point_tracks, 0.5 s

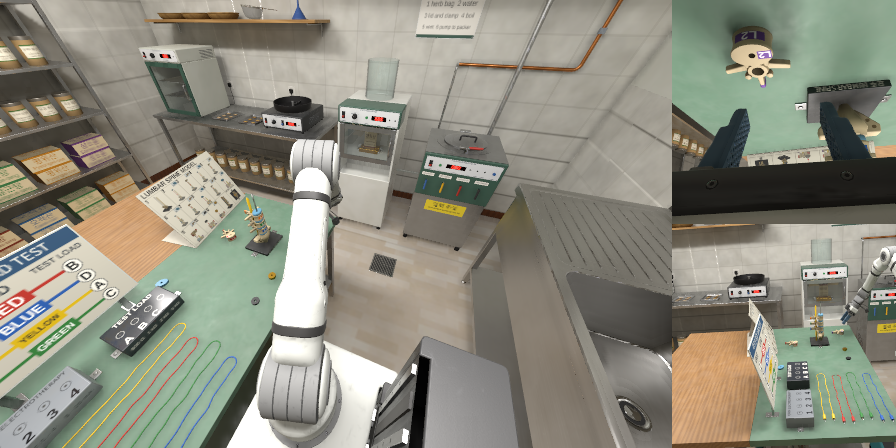R -138 -8 998, -54 44 72, -39 62 -68, 61. Base. Head -68 43. Camera 777, 0 -74 -68
0: (317.0, 208.0, 0.912)
1: (308.4, 215.6, 1.025)
2: (299.4, 226.9, 0.970)
base: (0.000, 0.000, 0.000)
head: (-1.184, 0.743)

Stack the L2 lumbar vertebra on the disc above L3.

0: (324.7, 213.3, 0.958)
1: (316.1, 219.9, 1.072)
2: (307.6, 230.8, 1.018)
